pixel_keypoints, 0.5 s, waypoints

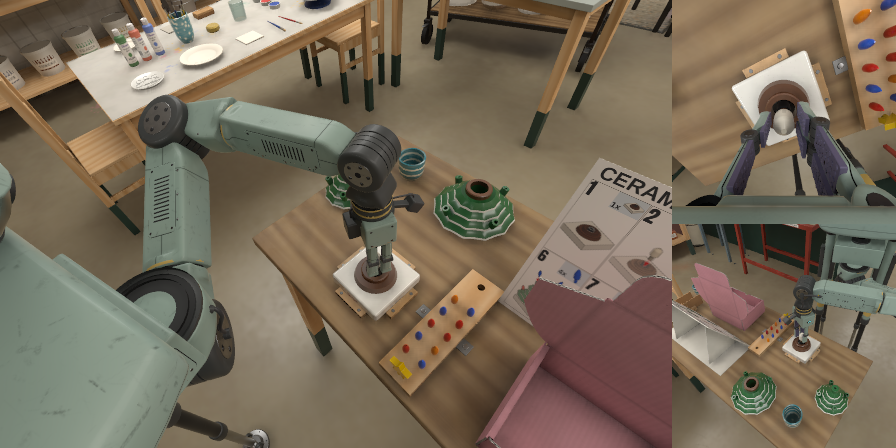R 74 64 657, 12 62 78, 27 73 -63, 32. Base. Camera 650, -11 -62 -78

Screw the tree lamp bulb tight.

R535489500524546484551551516 B500500500
